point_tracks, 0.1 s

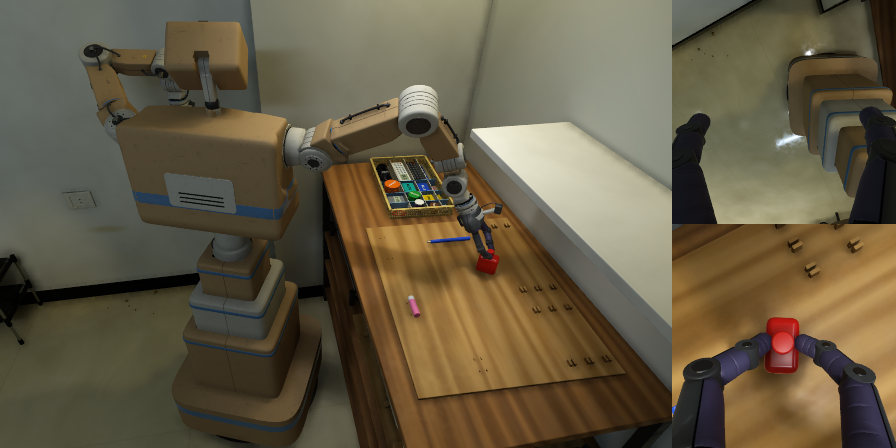R 440 78 1230, 50 81 30, -44 54 -72, 18, tips 0 -18 146, 0 17 147. L -536 -283 1557, -1 80 60, 98 13 -15, 126, tips 0 75 146, 0 -74 147. Base. Camera 882, 1 -80 -60
0: (471.5, 216.2, 1.195)
1: (489.7, 246.6, 1.244)
2: (487.4, 254.3, 1.217)
3: (0.000, -0.018, 0.146)
4: (0.000, 0.017, 0.147)
10: (180.1, 113.2, 1.485)
11: (205.8, 146.8, 1.546)
12: (168.4, 142.8, 1.568)
13: (0.000, 0.075, 0.146)
14: (0.000, -0.074, 0.147)
base: (0.000, 0.000, 0.000)

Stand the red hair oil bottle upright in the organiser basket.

0: (471.4, 216.0, 1.195)
1: (489.2, 248.1, 1.238)
2: (487.8, 252.5, 1.222)
3: (0.000, -0.008, 0.142)
4: (0.000, 0.000, 0.141)
10: (180.2, 113.2, 1.485)
11: (205.9, 146.7, 1.546)
12: (168.5, 142.8, 1.568)
